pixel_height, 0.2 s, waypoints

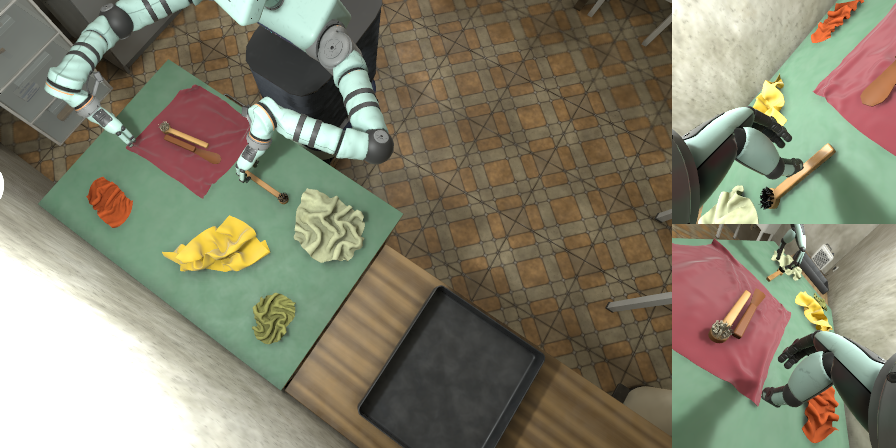R -621 1169 563, 0 100 0, 73 0 -68, 40, tips 13 13 104, 18 65 105, 4 66 105. L -254 1171 454, -3 100 -3, 57 4 82, 27, tips 13 -19 105, 18 -59 105, 3 -60 105. Base. Camera 1245, -1 97 25, 100 1 0

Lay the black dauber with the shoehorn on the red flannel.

R125134076500500500499t500500500i500500500m500500500 L259176071503501498499t500501500m500500500 B500500500
